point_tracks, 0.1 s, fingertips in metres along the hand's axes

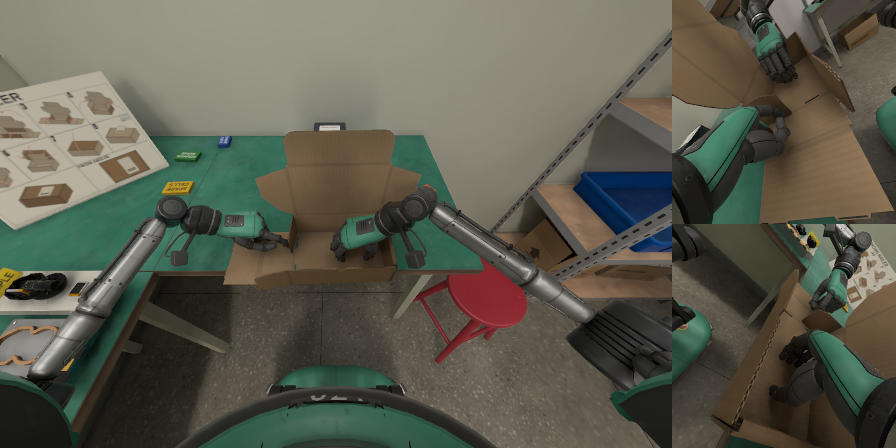R 46 82 561, -1 56 83, -100 -1 0, 44, tips 15 17 125, 21 75 126, 4 76 125, -12 77 122, -28 78 109. L -184 64 591, 24 55 80, -95 31 7, 0, tips 33 -78 95, 29 -109 122, 5 -40 64, -10 -37 59, -22 -37 55. Base. Head 0 46. Camera 1309, 0 -62 -79
0: (357.8, 230.3, 0.461)
1: (366.1, 255.8, 0.561)
2: (340.7, 255.6, 0.561)
3 thumb: (0.015, 0.017, 0.125)
4 index: (0.021, 0.075, 0.126)
5 middle: (0.004, 0.076, 0.125)
6 ring: (-0.012, 0.077, 0.122)
7 little: (-0.028, 0.078, 0.109)
10: (238.6, 221.8, 0.495)
11: (261.7, 248.3, 0.591)
12: (268.7, 246.0, 0.590)
13 thumb: (0.033, -0.078, 0.095)
14 index: (0.029, -0.109, 0.122)
15 middle: (0.005, -0.040, 0.064)
16 ring: (-0.010, -0.037, 0.059)
17 little: (-0.022, -0.037, 0.055)
base: (0.000, 0.000, 0.000)
head: (0.000, 0.802)

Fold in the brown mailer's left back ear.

0: (358.0, 232.9, 0.470)
1: (366.1, 257.8, 0.569)
2: (341.0, 257.6, 0.569)
3 thumb: (0.015, 0.019, 0.125)
4 index: (0.021, 0.079, 0.126)
6 ring: (-0.012, 0.077, 0.121)
7 little: (-0.028, 0.079, 0.109)
10: (250.8, 225.6, 0.493)
11: (271.9, 250.6, 0.591)
12: (278.9, 247.6, 0.591)
13 thumb: (0.033, -0.079, 0.095)
14 index: (0.028, -0.109, 0.122)
17 little: (-0.022, -0.038, 0.055)
